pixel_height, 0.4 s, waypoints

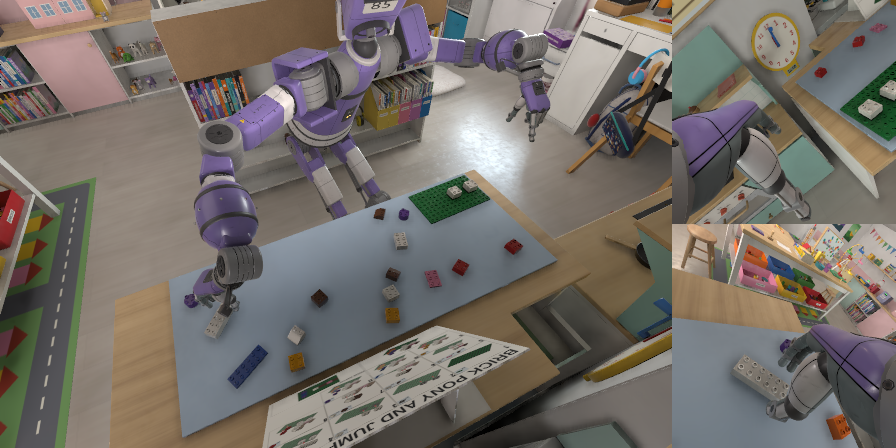R -312 685 329, 1 100 0, -97 0 26, 51, tips 15 14 124, 24 80 126, 7 80 125, -10 40 66. L 551 592 856, 0 100 0, -26 0 97, 71, tips 15 12 123, 15 -104 124, 6 -44 74, -10 -41 66. Base. Camera 753, -4 77 64, 100 5 0

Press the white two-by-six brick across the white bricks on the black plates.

R214311053499505501501t500500500i500500500m500500500r500500499 L520127162500500500501t500500500i500498500m500500500r500500500 B500500500
